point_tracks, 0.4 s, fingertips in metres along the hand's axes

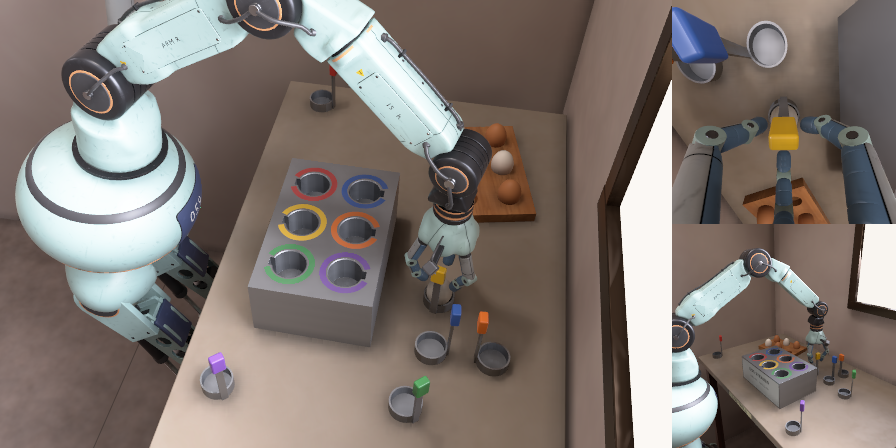R 176 80 1262, 0 66 75, -59 -61 54, 44, tips 0 -30 146, 26 15 147, -26 15 147. Base. Camera 1088, -1 -66 -75
0: (449.2, 223.4, 1.171)
1: (454.1, 283.5, 1.244)
2: (428.7, 258.8, 1.279)
3 thumb: (0.000, -0.030, 0.146)
4 index: (0.026, 0.015, 0.147)
5 middle: (-0.026, 0.015, 0.147)
base: (0.000, 0.000, 0.000)

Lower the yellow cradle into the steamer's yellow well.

0: (448.1, 217.9, 1.136)
1: (453.2, 280.1, 1.209)
2: (427.0, 254.8, 1.243)
3 thumb: (0.000, -0.029, 0.146)
4 index: (0.025, 0.015, 0.147)
5 middle: (-0.026, 0.014, 0.146)
